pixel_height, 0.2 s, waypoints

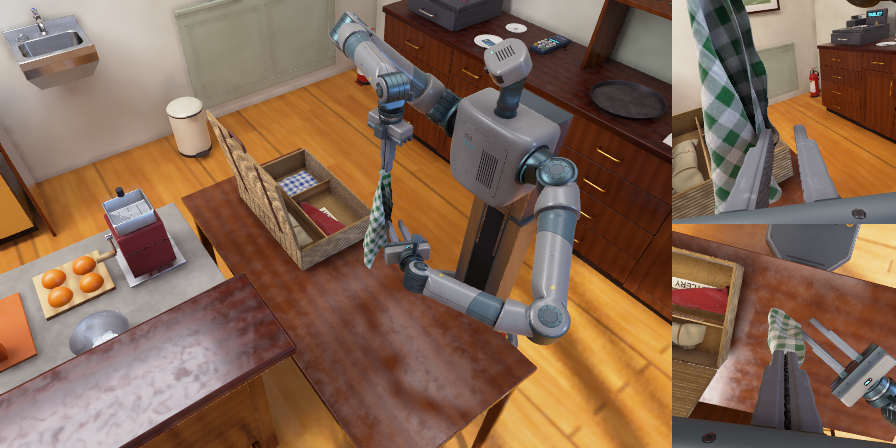R 136 912 1125, 0 100 1, 64 0 -77, 2. L 172 1119 1088, -14 21 97, 99 0 14, 23. Base. Camera 1403, -1 71 70, 100 1 0

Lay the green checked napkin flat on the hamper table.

R386166491500500500501 L393224284 B500500500
